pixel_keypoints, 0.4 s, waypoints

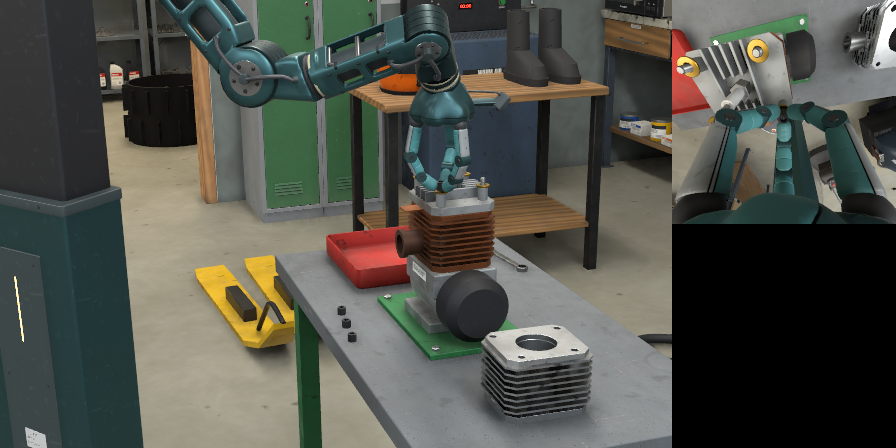R 163 -66 1558, 3 95 30, -43 28 -86, 12, tips 0 -14 151, 11 6 151, -13 8 151. Base. Camera 664, -3 -95 -30

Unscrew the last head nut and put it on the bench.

R604319500611434494597435507t500503499i495497497m506497498 B500500500
